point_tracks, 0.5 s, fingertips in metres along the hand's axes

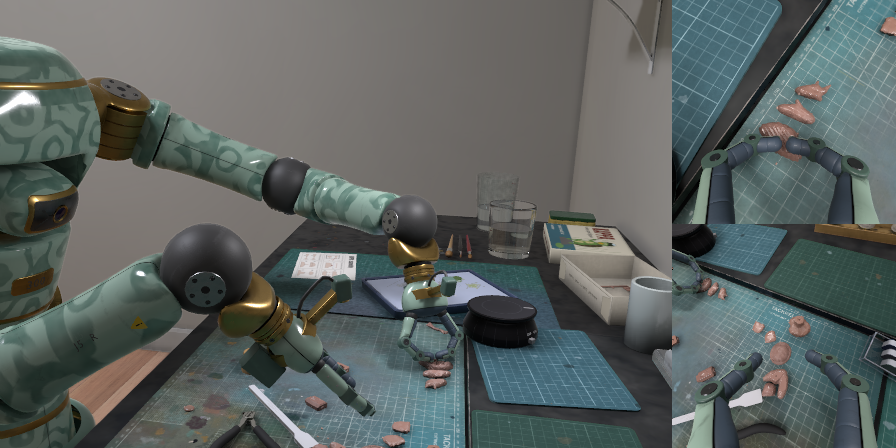R 17 144 541, 65 64 40, 33 23 -91, 33, tips 0 -22 96, 0 22 97. L 116 163 740, 15 96 -25, -94 6 -34, 2, tips 0 7 83, 0 -6 84. Camera 1081, 2 -97 -24
0: (255.5, 309.3, 0.493)
1: (344.1, 378.2, 0.566)
2: (366.6, 408.3, 0.517)
3 thumb: (0.000, -0.022, 0.096)
4 index: (0.000, 0.022, 0.097)
10: (416.3, 262.7, 0.770)
11: (426.5, 364.5, 0.736)
12: (443.5, 361.9, 0.744)
13 thumb: (0.000, 0.007, 0.083)
14 index: (0.000, -0.006, 0.084)

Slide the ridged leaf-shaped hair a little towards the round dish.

0: (255.6, 309.2, 0.493)
1: (344.2, 378.2, 0.566)
2: (366.7, 408.2, 0.517)
10: (395.1, 262.8, 0.772)
11: (402.8, 364.5, 0.738)
12: (422.6, 361.6, 0.747)
13 thumb: (0.000, 0.009, 0.086)
14 index: (0.000, -0.007, 0.085)
